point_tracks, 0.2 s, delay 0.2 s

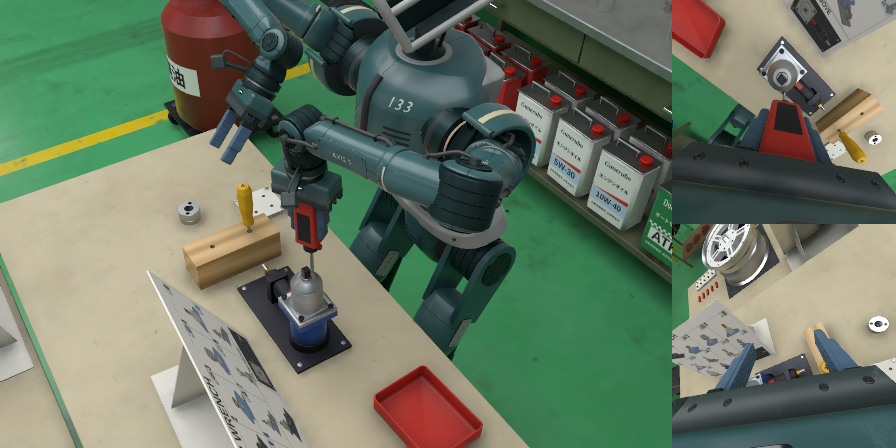R -206 -137 1387, -53 83 18, -36 -41 84, 80. L -46 3 1320, 2 72 69, -88 -32 36, 42. Base. Camera 1163, -1 -73 -68
0: (255.1, 90.6, 1.365)
1: (228.3, 156.7, 1.345)
2: (215.5, 138.9, 1.429)
10: (304.9, 171.8, 1.237)
11: (292.9, 219.3, 1.331)
12: (323.8, 230.8, 1.309)
base: (0.000, 0.000, 0.000)

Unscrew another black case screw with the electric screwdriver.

0: (254.6, 91.1, 1.365)
1: (227.8, 157.2, 1.345)
2: (215.1, 139.4, 1.429)
10: (304.8, 172.2, 1.236)
11: (296.6, 220.7, 1.329)
12: (320.0, 229.4, 1.312)
